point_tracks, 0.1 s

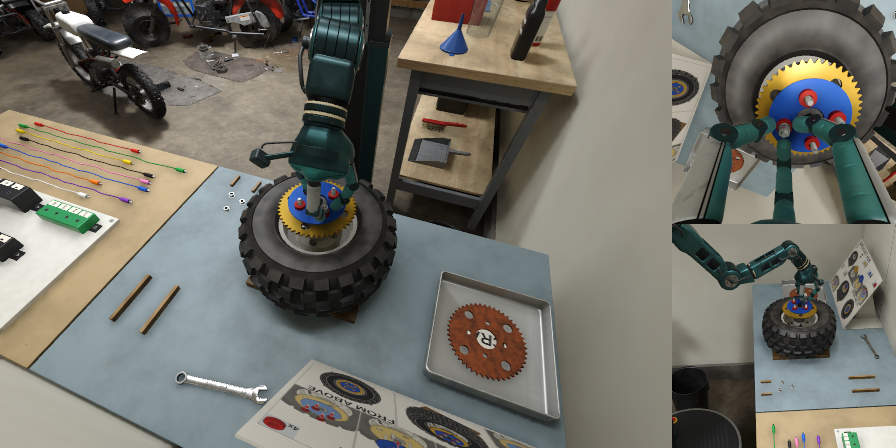R -22 -33 542, -1 64 77, 28 -74 61, 24, tips 0 -20 153, 18 10 152, -17 10 152. Base. Camera 615, 1 -64 -77
0: (321.1, 148.5, 0.450)
1: (318.9, 213.4, 0.529)
2: (326.4, 195.9, 0.556)
3: (0.000, -0.020, 0.153)
4: (0.018, 0.010, 0.152)
5: (-0.017, 0.010, 0.152)
base: (0.000, 0.000, 0.000)

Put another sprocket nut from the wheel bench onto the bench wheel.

0: (321.3, 148.7, 0.450)
1: (319.6, 213.7, 0.529)
2: (326.1, 196.0, 0.556)
